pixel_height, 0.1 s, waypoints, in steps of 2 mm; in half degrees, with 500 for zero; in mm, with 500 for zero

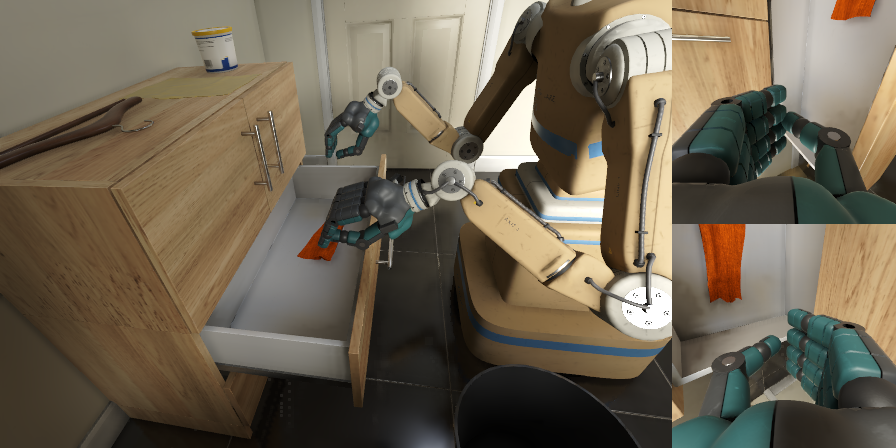R -33 453 1041, -63 77 12, -76 -64 14, 8, tips 0 -18 180, 43 15 183, 14 15 183, -14 15 183, -43 15 183. L -40 435 568, -86 49 16, 48 87 -8, 0, tips 0 10 179, 43 -7 183, 14 -7 183, -14 -7 183, -43 -7 183. Camera 993, -5 59 80, 100 8 0

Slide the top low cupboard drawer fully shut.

R337148270500500500501t500499500i500500500m500500500r500500500l500500500 L341233281502500510500t500490496i500505498m500505498r500505498l500505498
